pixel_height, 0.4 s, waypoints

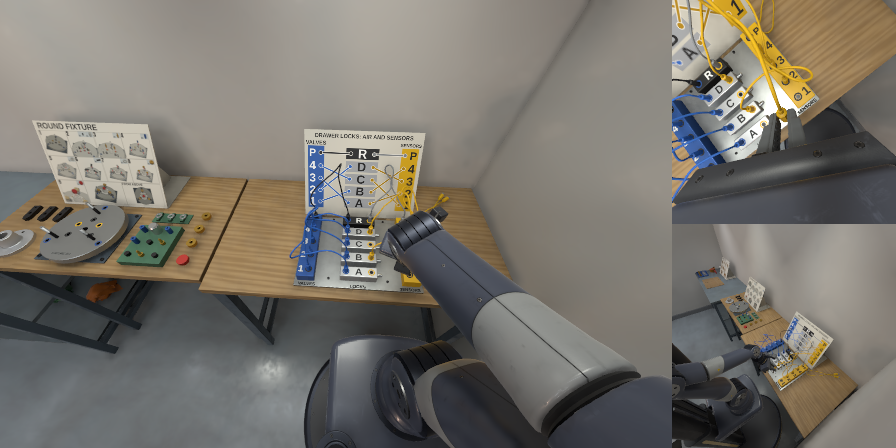R 170 486 289, 22 90 39, 89 -2 -46, 13. Base. Camera 662, 0 78 63, 100 0 0

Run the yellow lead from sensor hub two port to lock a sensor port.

R374261118532520481487 B500500500
